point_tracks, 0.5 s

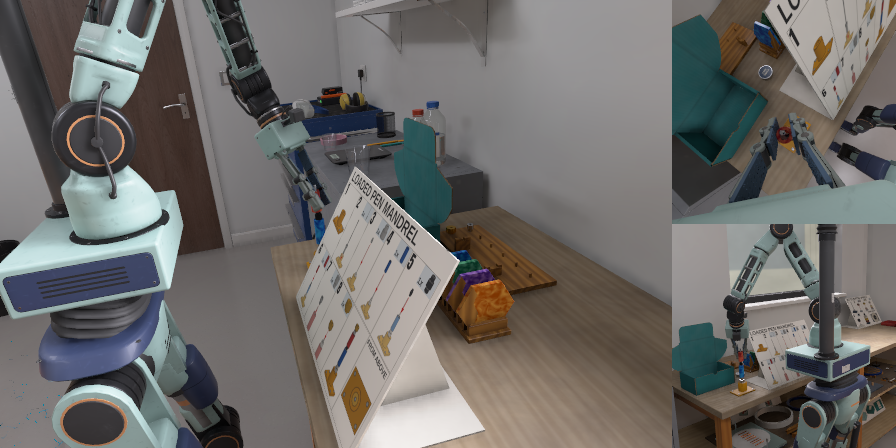R -36 -55 965, 51 86 10, -51 39 -76, 19. Base. Camera 501, -9 -92 -39
0: (289.5, 148.9, 0.953)
1: (323.0, 194.4, 0.980)
2: (313.1, 200.8, 0.950)
base: (0.000, 0.000, 0.000)

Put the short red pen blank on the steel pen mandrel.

0: (290.2, 149.6, 0.955)
1: (321.2, 196.5, 0.975)
2: (316.2, 199.7, 0.959)
